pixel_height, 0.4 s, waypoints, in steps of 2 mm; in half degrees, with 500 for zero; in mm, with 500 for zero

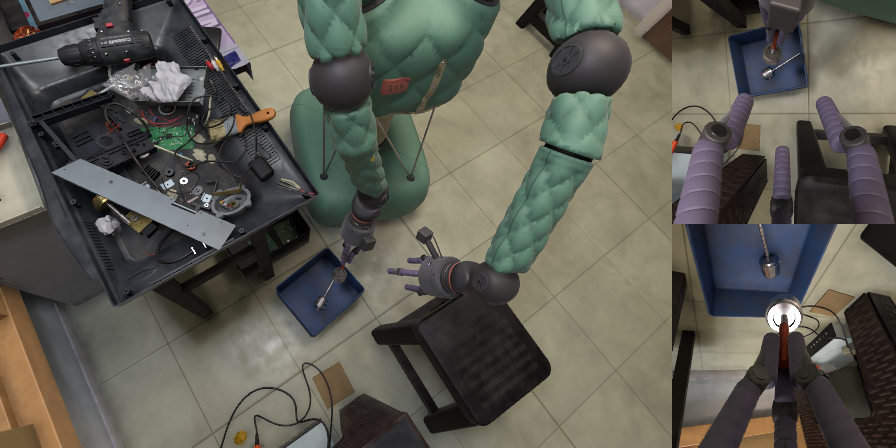R 131 985 291, -16 89 -44, 99 12 -12, 9. L 243 804 208, -38 88 27, 55 -2 84, 58. Camera 1251, 10 92 37, 99 -10 0

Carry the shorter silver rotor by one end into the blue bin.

R324266073507506510491 L404272223500500500500
